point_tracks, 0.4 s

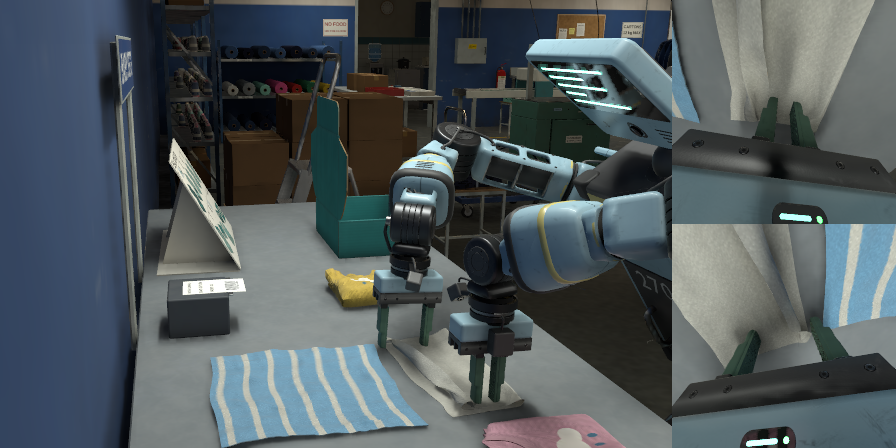R 118 202 1256, -6 97 23, -97 -1 -23, 66. L 222 251 1066, -3 97 23, 97 -3 23, 18. Base. Camera 515, 0 -97 -24
0: (407.8, 272.6, 1.229)
1: (425.4, 337.4, 1.265)
2: (378.7, 338.8, 1.246)
10: (490.6, 315.8, 1.039)
11: (496.1, 390.9, 1.071)
12: (472.5, 392.9, 1.062)
base: (0.000, 0.000, 0.000)

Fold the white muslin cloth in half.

0: (407.7, 273.7, 1.229)
1: (424.9, 338.6, 1.266)
2: (378.3, 339.9, 1.246)
10: (488.6, 318.0, 1.039)
11: (494.3, 393.0, 1.071)
12: (470.7, 395.1, 1.062)
